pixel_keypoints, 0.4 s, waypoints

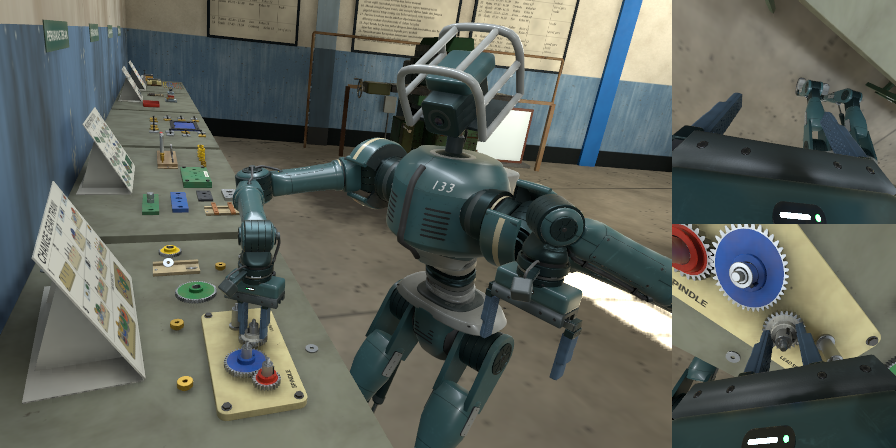R -170 217 986, -9 93 34, -96 -17 21, 33. L 280 189 730, -9 93 35, -61 -33 72, 110. Base. Camera 607, 10 -93 -34

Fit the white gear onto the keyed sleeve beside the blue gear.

R419581502426662503408655500 L700579500 B500500500
